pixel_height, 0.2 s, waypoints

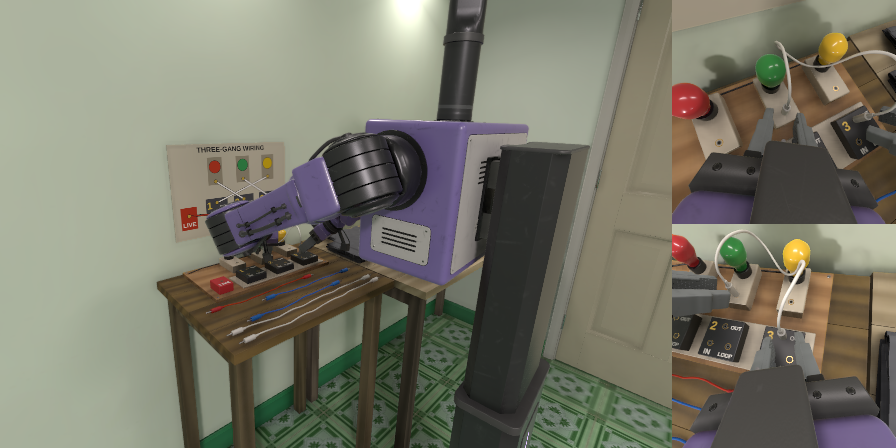R -88 430 1158, -64 70 32, 43 -1 90, 30. L -227 429 1115, -12 71 69, 99 0 16, 30. Base. Camera 498, 1 29 96, 100 -3 0

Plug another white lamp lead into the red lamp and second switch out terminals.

R312243083502492488500 L262248084488505504502 B500500500
